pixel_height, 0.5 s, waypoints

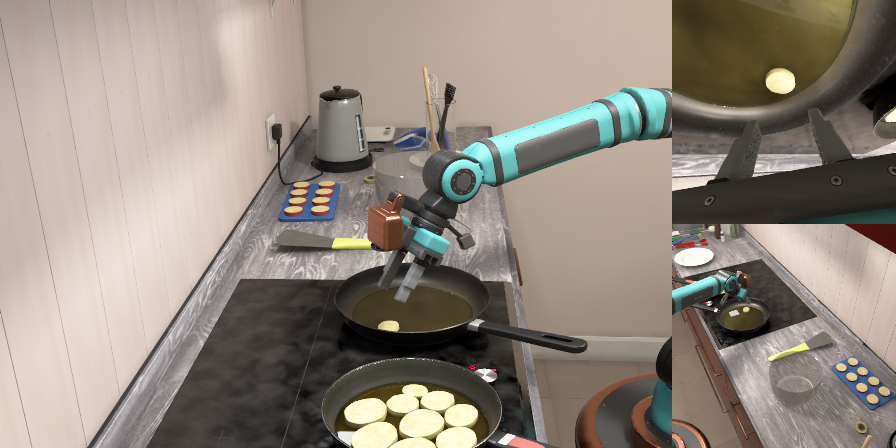R 69 633 1278, -50 84 -24, 43 0 -90, 51. Camera 717, -2 37 93, 100 5 0

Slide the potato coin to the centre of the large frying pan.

R388321022500498501500
